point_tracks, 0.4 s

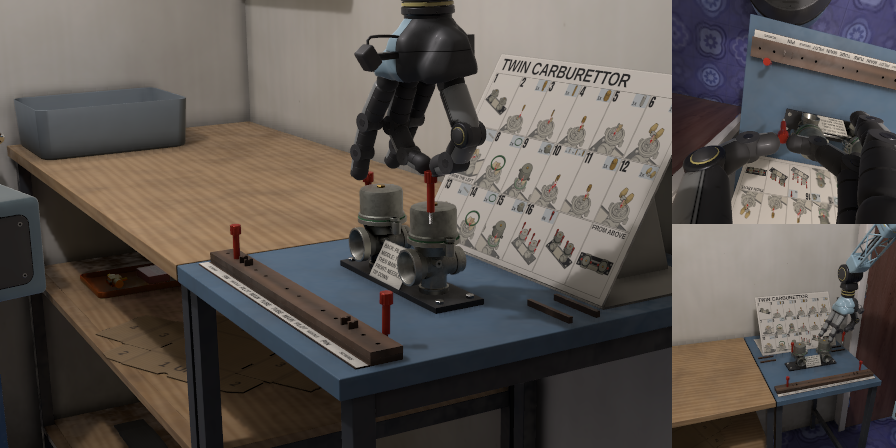R 109 -61 1289, 4 97 23, -59 -17 79, 7, tips 0 -17 158, 30 95 176, 0 13 160, -30 105 172. Base. Camera 1232, -3 -97 -24
0: (427.8, 65.0, 1.261)
1: (437.3, 171.3, 1.278)
2: (421.9, 168.2, 1.299)
3: (0.000, -0.017, 0.158)
4: (0.030, 0.095, 0.176)
5: (0.000, 0.013, 0.160)
6: (-0.030, 0.105, 0.172)
base: (0.000, 0.000, 0.000)

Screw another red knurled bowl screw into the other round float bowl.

0: (439.0, 64.9, 1.289)
1: (449.3, 166.9, 1.318)
2: (432.2, 167.2, 1.320)
3: (0.000, -0.011, 0.155)
4: (0.030, 0.095, 0.177)
5: (0.000, 0.003, 0.155)
6: (-0.030, 0.108, 0.170)
